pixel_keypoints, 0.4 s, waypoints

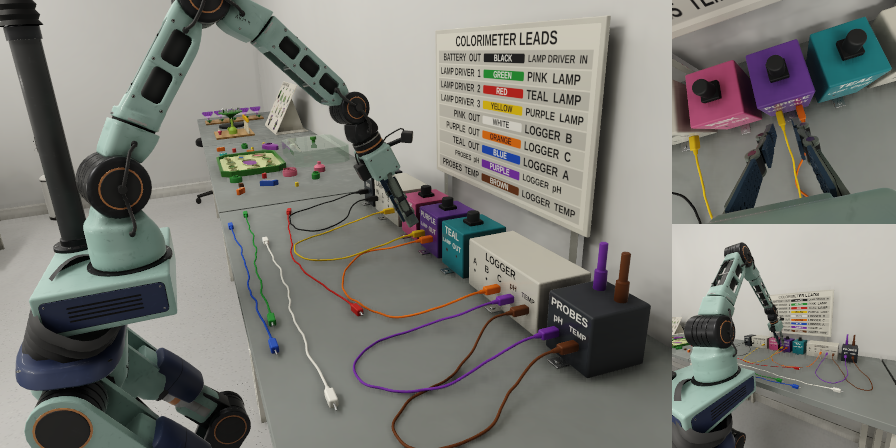R 162 -22 1195, 48 79 39, 25 30 -92, 30. Base. Camera 1266, -7 -94 -33

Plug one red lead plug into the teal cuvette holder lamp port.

R532420468556484461559494458
